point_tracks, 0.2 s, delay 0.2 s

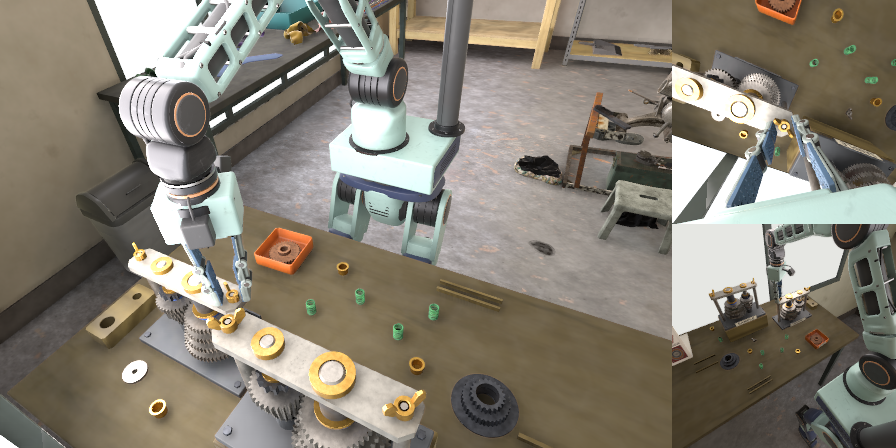R -158 96 607, 7 77 64, 99 -15 7, 30. Base. Camera 649, -7 -76 -64
0: (206.9, 226.3, 0.530)
1: (212.2, 290.2, 0.605)
2: (245.6, 284.9, 0.609)
base: (0.000, 0.000, 0.000)

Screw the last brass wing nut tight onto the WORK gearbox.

0: (204.5, 220.0, 0.524)
1: (210.1, 285.4, 0.599)
2: (243.9, 280.2, 0.602)
